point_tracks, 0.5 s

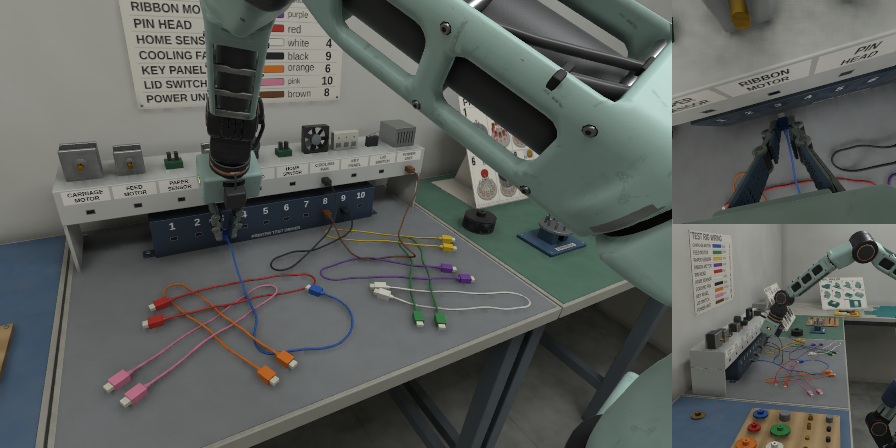R -217 9 781, -25 59 77, 89 -17 42, 15. Base. Camera 1263, 6 -87 -49
0: (227.1, 187.8, 0.688)
1: (215.6, 229.4, 0.773)
2: (233.3, 226.3, 0.788)
base: (0.000, 0.000, 0.000)

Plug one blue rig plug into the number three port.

0: (225.7, 187.1, 0.701)
1: (218.3, 227.4, 0.789)
2: (228.4, 225.7, 0.798)
